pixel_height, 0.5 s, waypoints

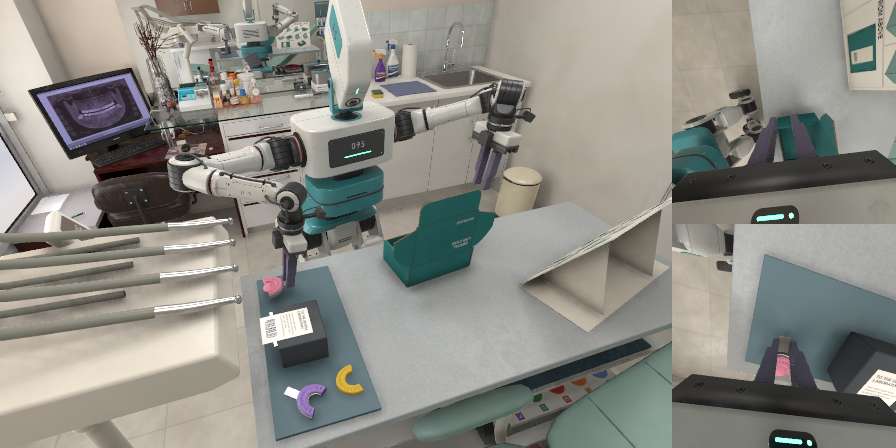R -163 691 720, -15 99 -7, 40 0 -92, 19. L 409 525 929, -9 100 -2, 37 1 -93, 26. Base. Camera 742, -3 58 82, 100 4 0

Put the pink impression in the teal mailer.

R302255121500470500495 L481182217 B500500500
